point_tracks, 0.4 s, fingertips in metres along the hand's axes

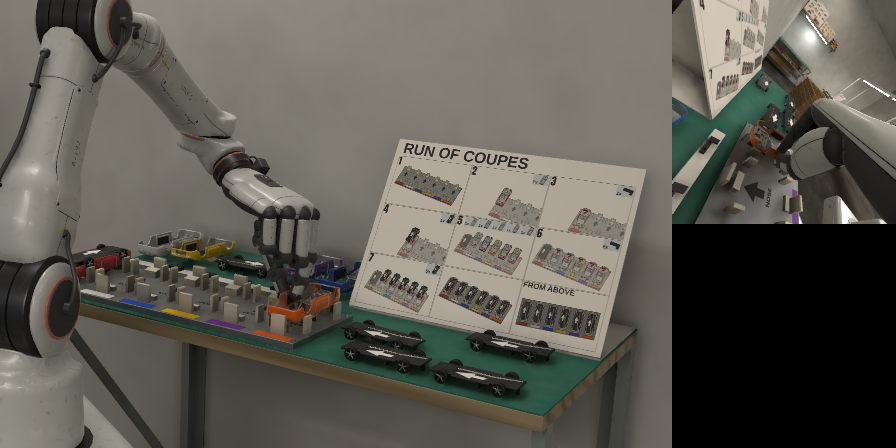R -71 98 1646, 6 100 -4, 80 -7 -59, 0, tips 21 56 176, 23 76 178, 9 64 89, -14 60 80, -31 60 72. Base. Camera 497, 5 -98 -21
0: (283.8, 208.8, 1.651)
1: (283.4, 287.1, 1.652)
2: (293.5, 286.7, 1.640)
3 thumb: (0.021, 0.056, 0.176)
4 index: (0.023, 0.076, 0.178)
5 middle: (0.009, 0.064, 0.089)
6 ring: (-0.014, 0.060, 0.080)
7 little: (-0.031, 0.060, 0.072)
base: (0.000, 0.000, 0.000)

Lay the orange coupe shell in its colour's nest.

0: (282.2, 214.7, 1.652)
1: (283.1, 293.0, 1.655)
2: (293.2, 292.4, 1.643)
3 thumb: (0.023, 0.069, 0.172)
4 index: (0.025, 0.064, 0.173)
